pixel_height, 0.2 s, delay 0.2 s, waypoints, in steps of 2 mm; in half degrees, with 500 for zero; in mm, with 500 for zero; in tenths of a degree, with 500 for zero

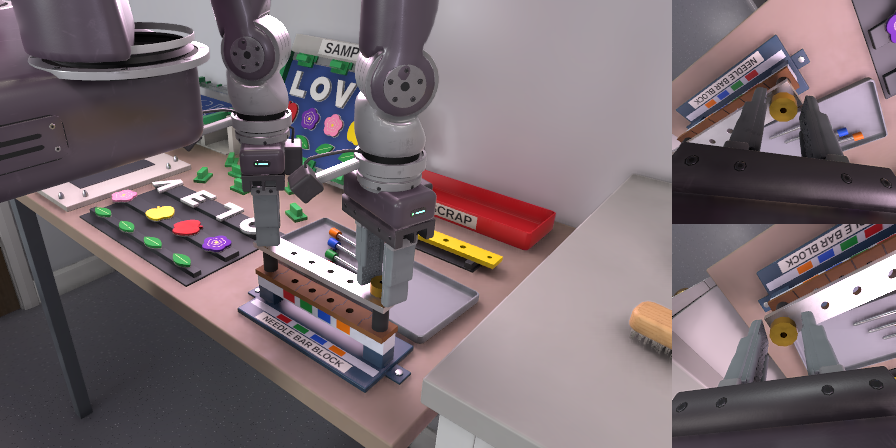R 52 341 494, -1 100 0, -52 0 85, 36. L -84 341 615, 0 100 0, -8 0 100, 36. Base. Camera 1239, 0 48 88, 100 -1 0

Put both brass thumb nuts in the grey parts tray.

R381281449500501500464 L268227449500501500464 B501501500
